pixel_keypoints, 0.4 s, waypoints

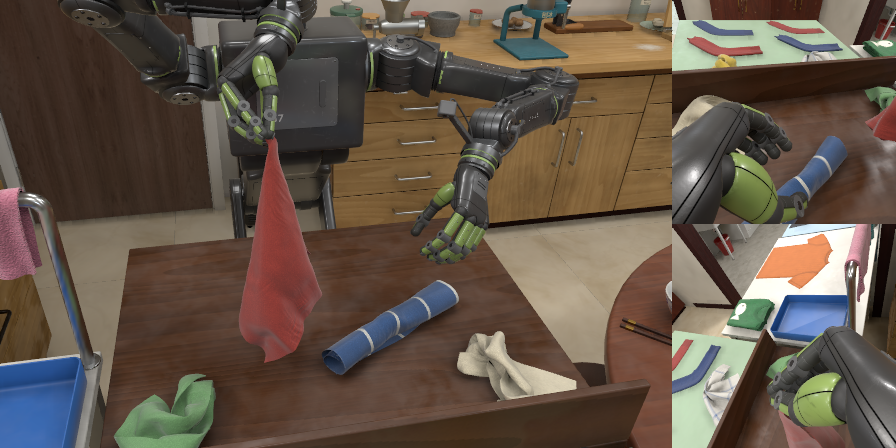R -92 -120 776, 34 91 -26, -94 31 -14, 0, tips 15 44 124, 22 50 126, 4 49 125, -13 47 122, -27 49 110. L 140 25 962, -66 69 28, -20 -53 83, 44, tips 15 -17 124, 21 -76 125, 4 -76 125, -13 -77 122, -28 -79 109. Base. Camera 1496, 1 -84 -54

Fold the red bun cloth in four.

R400243500437355500418364500t501509497i499492497m500498499r500500500l500501500 L641442500580505502594539498t500500500i500501500m500500500r500500500l500500500 B500500500
